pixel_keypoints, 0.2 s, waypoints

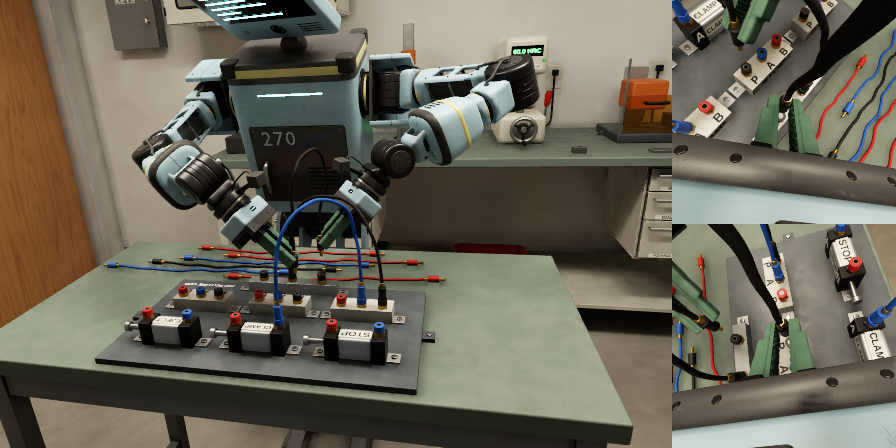R -84 60 872, 74 67 8, -22 35 -91, 12. L -23 32 948, -64 77 5, -29 -31 91, 12. Base. Camera 478, -6 -94 -34

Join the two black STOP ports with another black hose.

R405500510456562503452570516 L524470514485535508487542520 B500500500
